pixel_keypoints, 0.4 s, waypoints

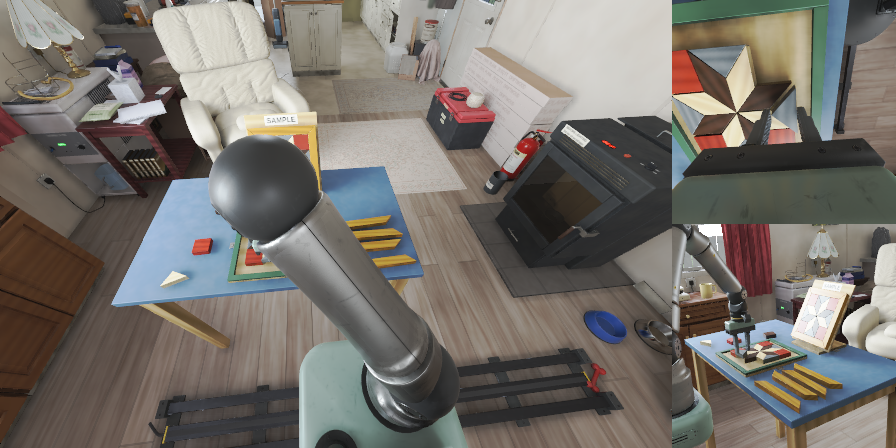R -201 88 737, 1 62 78, 10 78 -62, 37. Base. Camera 690, 0 -62 -78

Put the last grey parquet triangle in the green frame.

R427510521438534514436553523 B500500500
